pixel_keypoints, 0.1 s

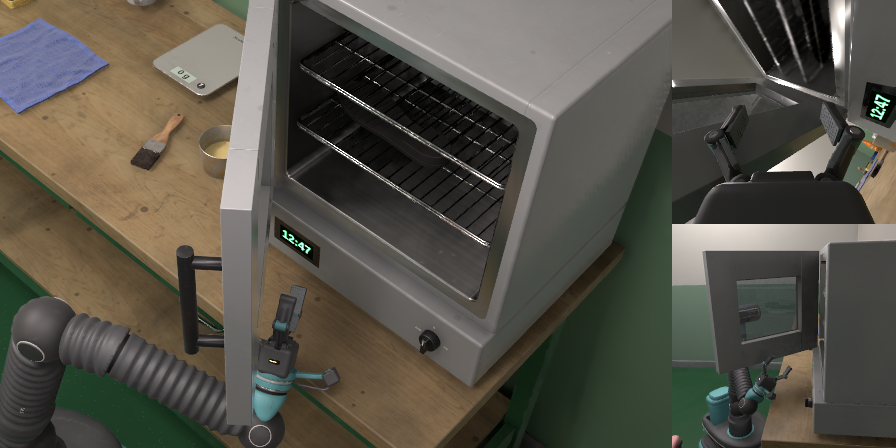R -67 110 1614, 24 -97 -11, 13 -8 99, 90. Camera 2202, 6 -69 -72

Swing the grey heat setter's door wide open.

R436705500448608500459593500
